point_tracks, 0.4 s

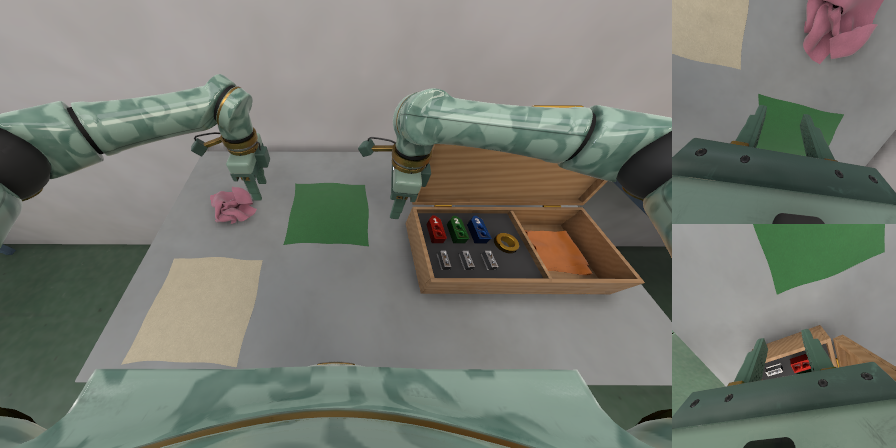R 139 -46 525, 1 58 81, 16 -80 57, 49. L -197 -93 573, 0 58 81, 1 -81 58, 48. Base. Head 0 54. Camera 592, 0 -58 -81
0: (407.1, 162.3, 0.428)
1: (394.2, 214.9, 0.505)
2: (394.3, 192.7, 0.545)
10: (242.5, 146.2, 0.476)
11: (260.9, 177.3, 0.593)
12: (255.3, 196.4, 0.553)
base: (0.000, 0.000, 0.000)
head: (0.001, 0.949)

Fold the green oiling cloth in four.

0: (375.1, 143.5, 0.460)
1: (369.6, 195.7, 0.538)
2: (367.4, 175.9, 0.578)
10: (264.1, 136.4, 0.484)
11: (278.1, 168.8, 0.602)
12: (273.8, 187.2, 0.562)
head: (0.000, 0.950)
